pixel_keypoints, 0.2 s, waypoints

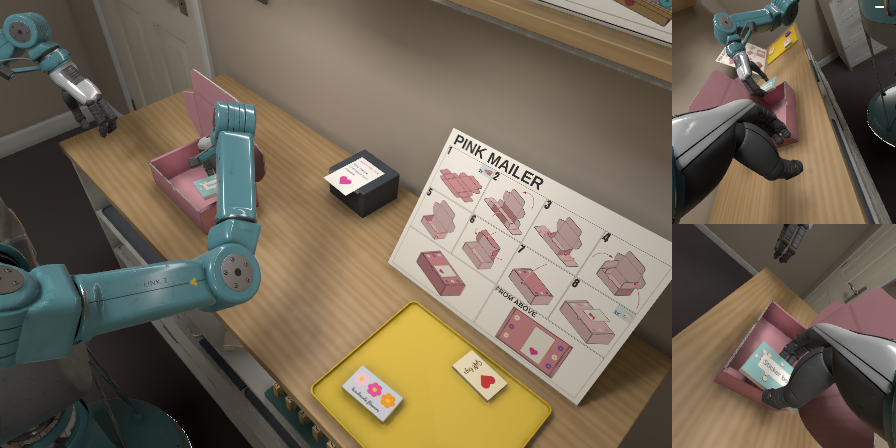R -246 -93 1079, 0 71 70, -55 -59 59, 53, tips 15 12 124, 21 79 125, 4 80 125. L -534 -214 1135, 0 70 71, -91 -30 29, 39, tips 15 -20 125, 21 -74 125, 4 -74 125. Base. Camera 1630, 0 -70 -71

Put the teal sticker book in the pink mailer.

R359343530377423534364403523t501515498i499490498m500493499 L240282500249350501271361499t500500500i500499500m500500500
